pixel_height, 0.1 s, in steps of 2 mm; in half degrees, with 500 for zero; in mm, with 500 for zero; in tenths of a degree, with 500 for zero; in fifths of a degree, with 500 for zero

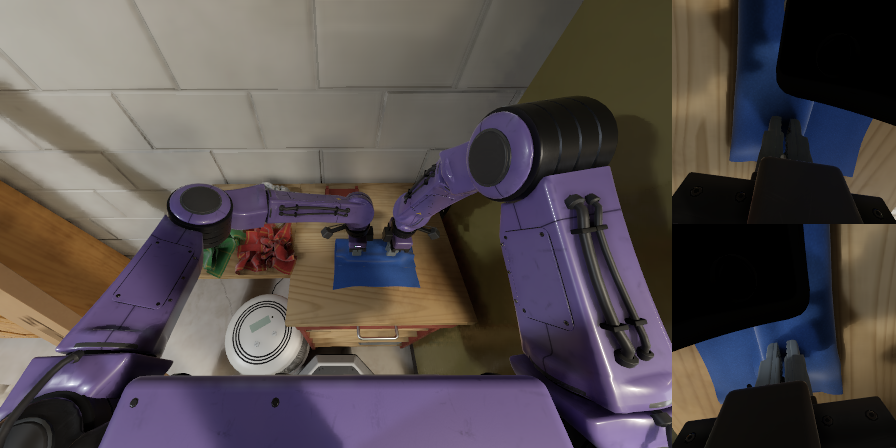R 179 646 356, -5 100 0, 0 0 100, 8. L 67 644 357, 6 100 0, 0 0 -100, 8. Base. Head 0 54. Camera 1531, 0 81 58, 100 0 0

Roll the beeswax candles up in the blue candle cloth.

R390250442500500500501 L356249443500500500501 B500500500 E500499
